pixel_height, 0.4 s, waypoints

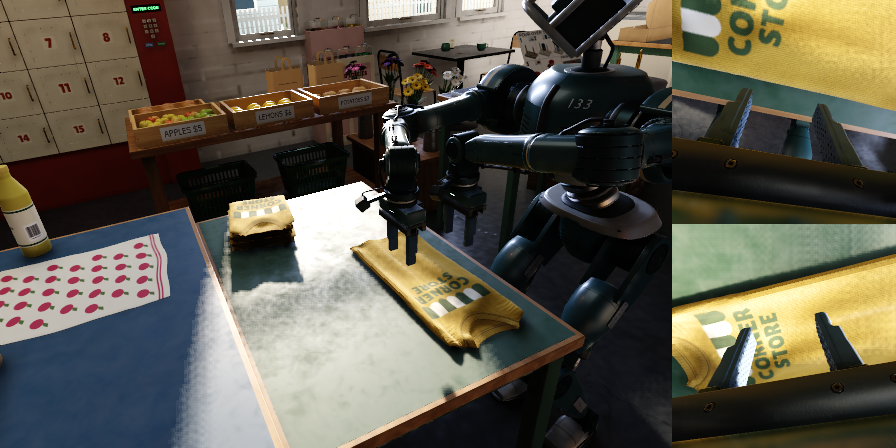R 108 516 818, 0 100 0, -42 0 91, 60. L 247 517 883, 0 100 0, -43 -1 90, 60. Base. Camera 618, -3 47 88, 100 7 0

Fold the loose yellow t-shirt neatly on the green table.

R396282019500500500500 L454263019500500500500 B500500500
